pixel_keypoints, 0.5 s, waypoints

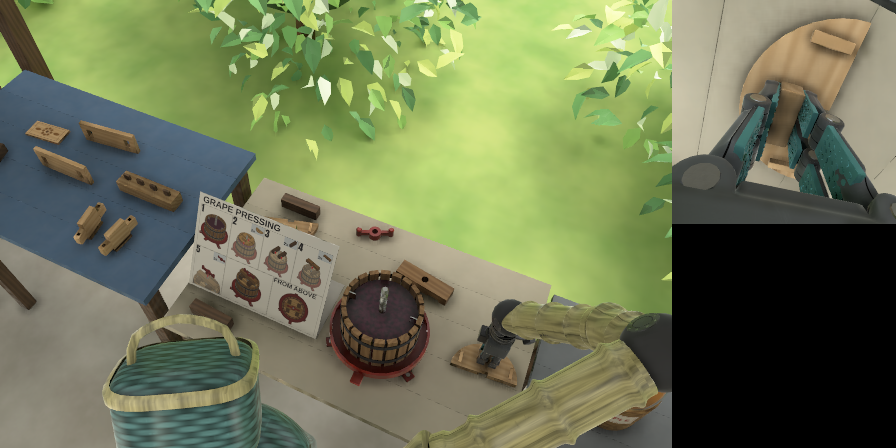R 407 353 1510, -1 58 81, -35 76 -55, 20. Base. Camera 2207, 0 -59 -81

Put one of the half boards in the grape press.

R665632435654659436653669443 B500500500
